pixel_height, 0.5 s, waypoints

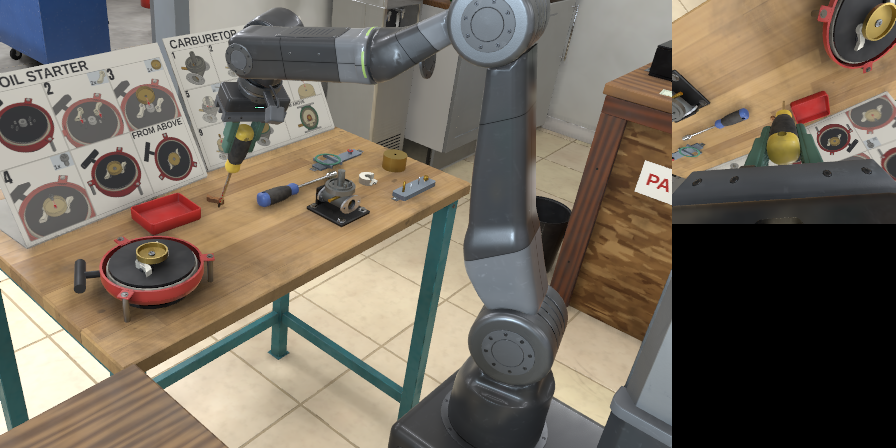R -134 475 1070, -28 92 26, -86 -12 -49, 32. Base. Camera 669, 4 50 86, 100 -8 0

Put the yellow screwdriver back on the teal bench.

R265163138518470498498 B500500500
